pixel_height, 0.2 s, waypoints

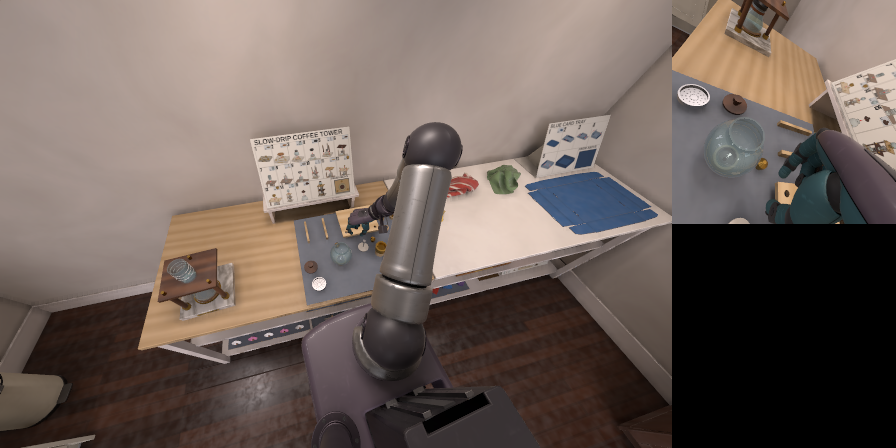R 85 769 529, -1 100 1, -98 -1 18, 15, tips 15 26 124, 15 68 125, 7 44 74, -10 40 66, -22 39 59. Base. Camera 919, 0 80 60, 100 0 0

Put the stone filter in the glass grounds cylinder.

R364235109500504499500t500500500i500500500m500500500r500500500l500500500 B500500500
